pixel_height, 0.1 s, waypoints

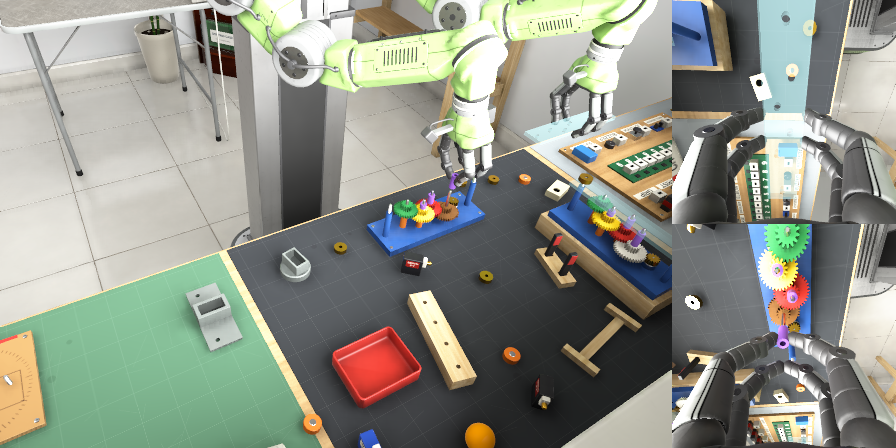R 277 566 755, 16 98 6, -42 1 91, 7, tips 19 -12 146, 18 11 146, -18 6 144, -18 -6 144. L 539 540 914, 0 100 0, -49 0 87, 38, tips 19 26 146, 18 -27 146, -18 -27 146, -18 26 145. Base. Camera 688, 4 69 73, 100 -6 0

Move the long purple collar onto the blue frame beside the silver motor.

R472165132500500501493t500508497i500487495m500493497r500507497 L571123148500500500485t500477491i500535485m500535486r500467486 B500501500
